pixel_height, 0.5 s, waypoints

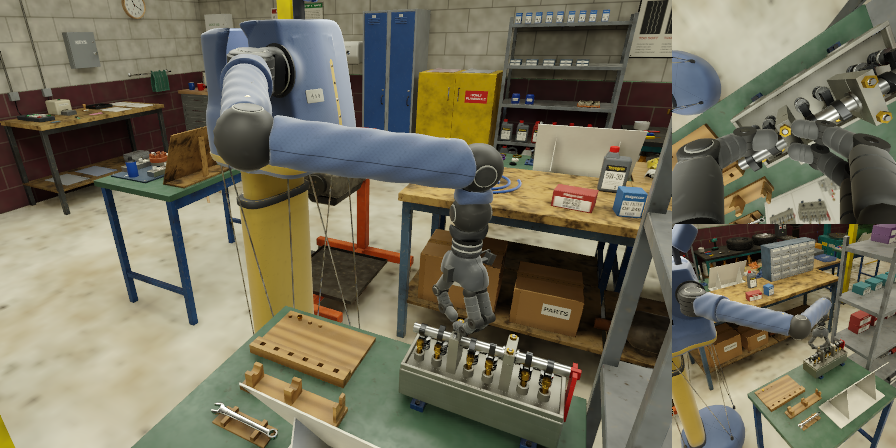R 257 589 777, 0 100 0, 45 0 -89, 13, tips 0 -19 159, 15 17 160, -15 16 160. Camera 763, -1 41 91, 100 2 0

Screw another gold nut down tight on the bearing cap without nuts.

R460323175500389500499t500501499i500500500m500500500
